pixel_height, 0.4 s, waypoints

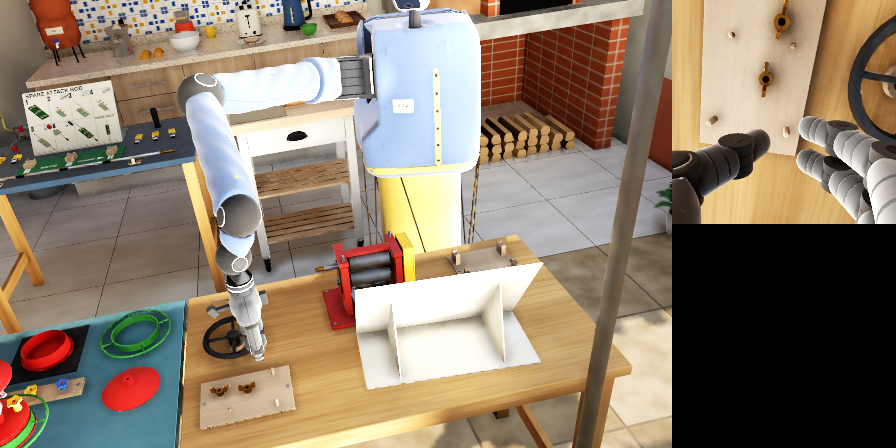R -288 929 1002, 1 100 1, -28 -1 96, 23, tips 0 -23 177, 15 22 178, -15 22 178. Base. Camera 1039, -6 52 85, 99 11 0

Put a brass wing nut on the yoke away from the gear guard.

R241372069499500501501t500500500i500500500m500500500 B500500500
